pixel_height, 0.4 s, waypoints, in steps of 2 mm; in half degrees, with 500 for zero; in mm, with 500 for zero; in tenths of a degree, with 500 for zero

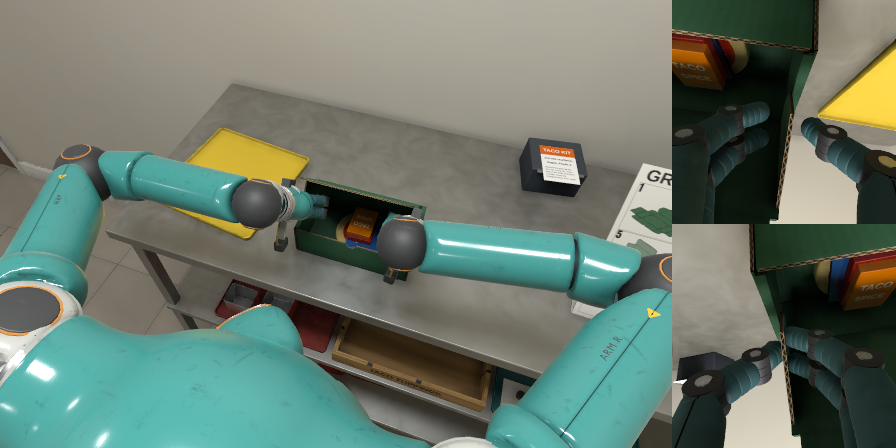R 144 650 496, 22 73 65, -92 -7 39, 0, tips 0 -7 145, 12 7 146, -12 8 146. L -57 654 566, 24 73 64, -96 6 29, 24, tips 0 22 145, 12 -19 146, -12 -19 146. Base. Camera 1633, 0 79 62, 100 0 0

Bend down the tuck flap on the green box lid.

R411230491499500500500t500516492i500489495m500488495 L302201496500501501500t500499500i500500500m500499500 B500500500
